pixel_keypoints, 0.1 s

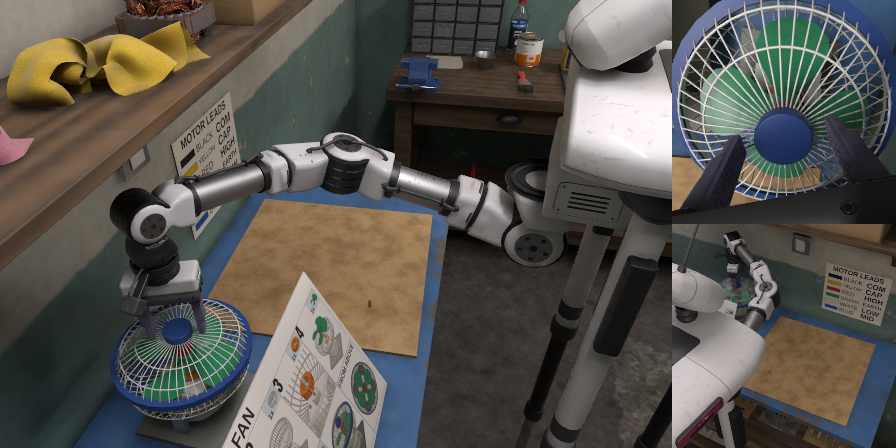R -262 169 851, 4 81 59, -99 10 -7, 70. Base. Camera 850, -3 -80 -59

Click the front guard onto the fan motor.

R322566496367644496312653496 B500500500
